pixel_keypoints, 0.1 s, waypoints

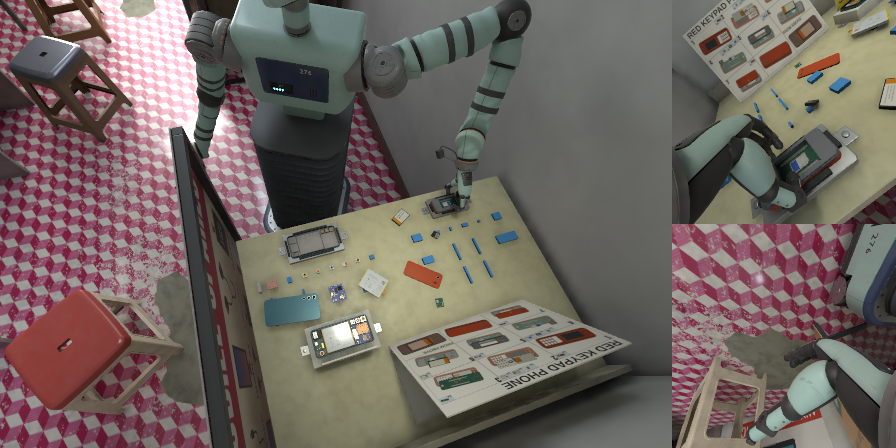R -645 -132 1445, -66 74 -9, 44 48 76, 81, tips 13 -10 103, 18 89 104, 3 90 105. L 360 -73 1055, -22 46 86, -30 -87 39, 22, tips 13 -15 91, 13 -63 92, 5 -36 62. Base. Camera 1759, 6 -42 -91

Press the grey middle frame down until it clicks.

R370423500342443500360462500 L634431500610458498614470502t501499500i501503500m500499500 B500500500
